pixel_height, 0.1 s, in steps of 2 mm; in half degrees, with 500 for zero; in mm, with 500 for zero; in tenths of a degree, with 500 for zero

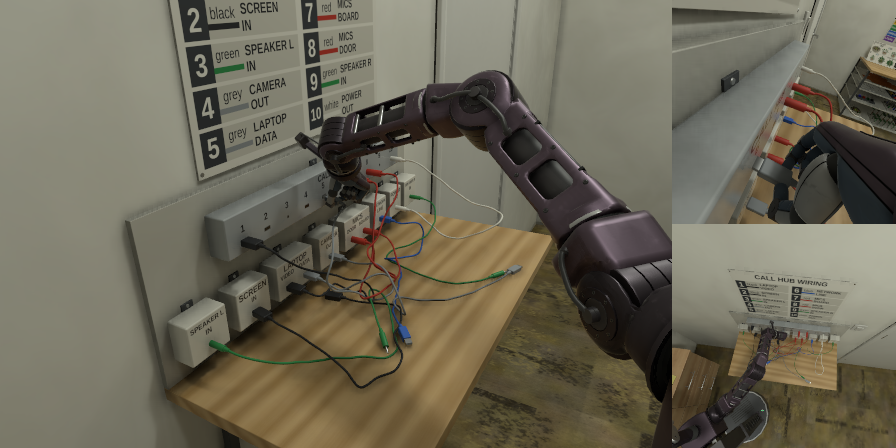R -17 369 955, -35 91 20, 62 7 78, 4, tips 12 26 91, 15 49 91, 5 38 52, -8 37 47, -18 35 43. Base. Camera 1422, -2 40 92, 100 5 0

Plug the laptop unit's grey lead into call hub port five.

R335200530500500500496t506517492i504485491m500500500r500500500l500500500 B500500500
